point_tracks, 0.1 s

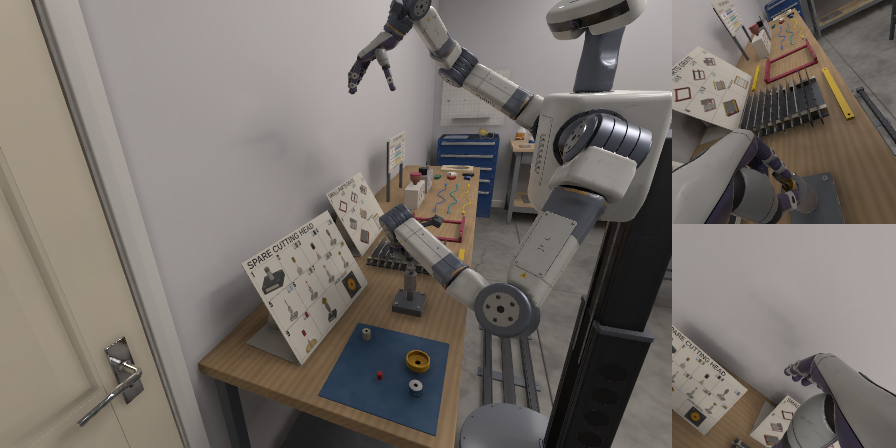R 100 -382 899, 5 93 37, -93 -9 37, 96, tips 15 -12 123, 21 106 124, 4 106 125, -13 107 122, -28 104 102. L 226 130 975, 23 91 34, -12 37 -92, 4, tips 16 -33 125, 16 -60 126, 7 -45 64, -10 -43 56, -22 -42 51. Camera 630, -5 -93 -37
0: (370.1, 38.1, 0.855)
1: (391.2, 85.5, 0.877)
2: (351.1, 88.2, 0.920)
3: (0.015, -0.012, 0.123)
4: (0.021, 0.106, 0.124)
5: (0.004, 0.106, 0.125)
6: (-0.013, 0.107, 0.122)
7: (-0.028, 0.104, 0.102)
10: (403.1, 229.9, 0.935)
11: (409.7, 267.7, 0.964)
12: (409.0, 263.7, 0.986)
13: (0.016, -0.033, 0.125)
14: (0.016, -0.060, 0.126)
15: (0.007, -0.045, 0.064)
16: (-0.010, -0.043, 0.056)
17: (-0.022, -0.042, 0.051)

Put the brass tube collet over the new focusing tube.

0: (370.0, 38.1, 0.855)
1: (391.1, 85.6, 0.877)
2: (351.1, 88.3, 0.920)
10: (403.1, 230.1, 0.935)
11: (410.4, 271.5, 0.944)
12: (408.3, 260.6, 1.006)
13: (0.015, -0.002, 0.127)
14: (0.020, -0.096, 0.127)
15: (0.005, -0.068, 0.118)
16: (-0.010, -0.041, 0.060)
17: (-0.022, -0.042, 0.053)
